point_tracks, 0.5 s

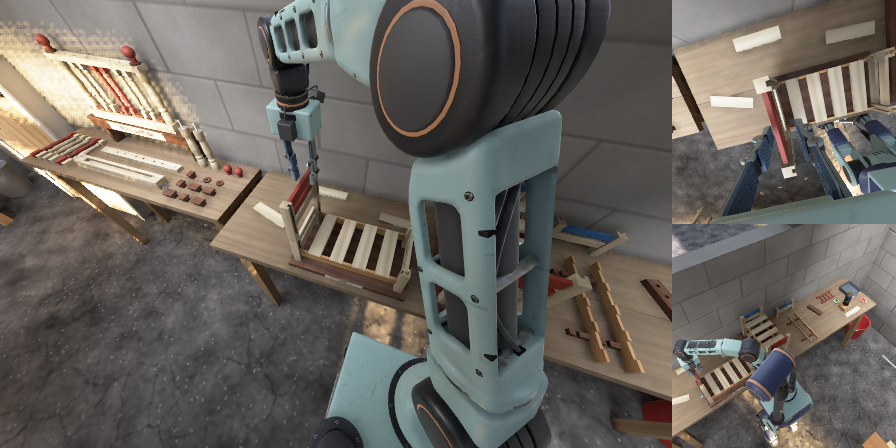R -85 -132 592, 0 60 80, 95 25 -20, 38. Base. Camera 713, 0 -61 -80
0: (296.6, 130.9, 0.496)
1: (292.9, 170.9, 0.597)
2: (313.2, 175.5, 0.586)
base: (0.000, 0.000, 0.000)

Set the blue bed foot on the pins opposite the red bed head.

0: (351.8, 131.1, 0.497)
1: (338.8, 171.2, 0.598)
2: (360.0, 175.7, 0.587)
